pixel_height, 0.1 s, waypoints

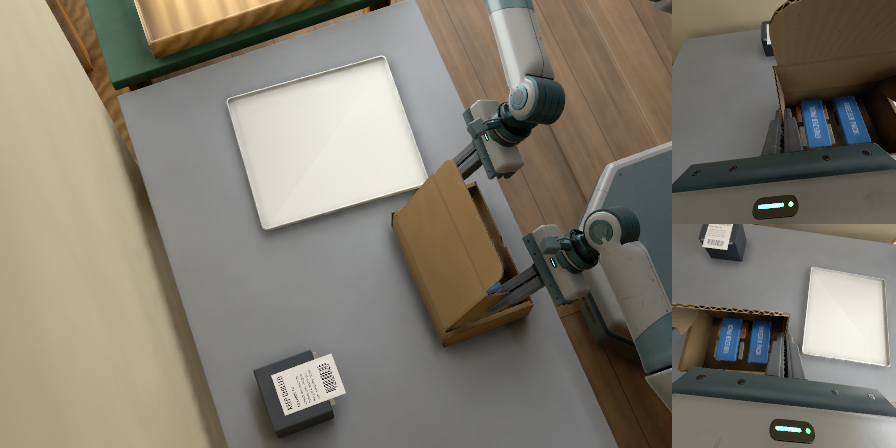R 130 1671 698, -51 84 -17, -30 2 95, 2. L 209 1711 482, -65 72 -26, -38 -1 93, 3. Base. Camera 1850, -4 94 35, 100 4 0

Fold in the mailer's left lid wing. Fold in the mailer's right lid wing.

R451180167497497512501 L498304126494503512501 B501500500
